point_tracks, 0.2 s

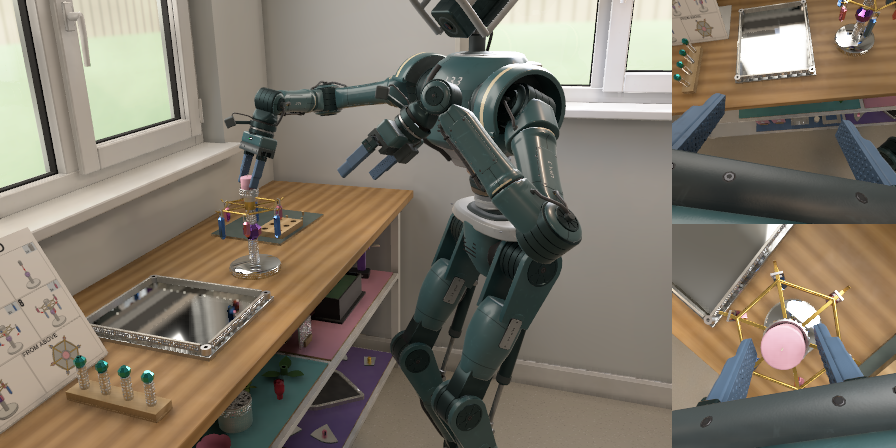R -224 -110 1586, -27 95 12, -53 -26 81, 58. L 49 -102 1205, -67 59 45, 54 -3 84, 110. Base. Camera 660, -3 -94 -33
0: (259.6, 134.5, 1.571)
1: (253.9, 183.2, 1.555)
2: (241.2, 177.1, 1.618)
10: (404.9, 129.7, 1.151)
11: (376.5, 171.7, 1.259)
12: (342.6, 168.9, 1.150)
base: (0.000, 0.000, 0.000)

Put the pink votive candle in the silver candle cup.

0: (263.1, 123.7, 1.569)
1: (257.4, 172.3, 1.553)
2: (244.5, 166.6, 1.615)
